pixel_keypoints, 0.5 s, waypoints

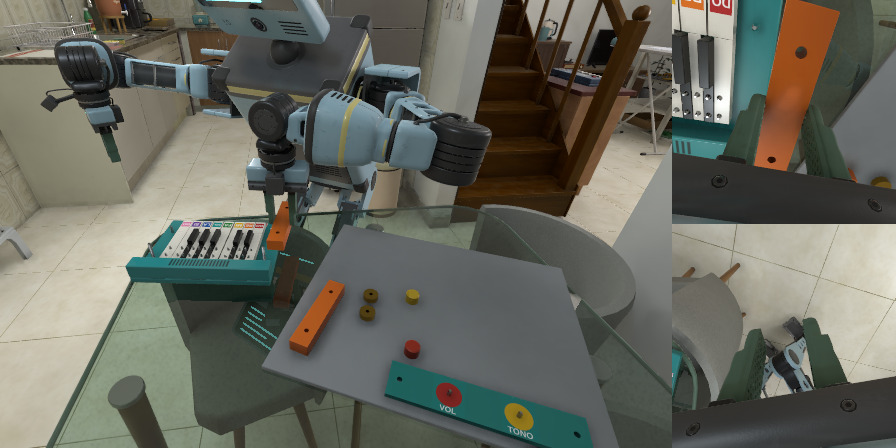R -555 -174 862, -2 83 56, -61 -45 65, 32. L -111 -13 714, -2 83 56, 100 5 -4, 31. Base. Camera 479, 2 -83 -55

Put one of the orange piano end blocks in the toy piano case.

R261322500 L424413512439492512420491509 B500500500
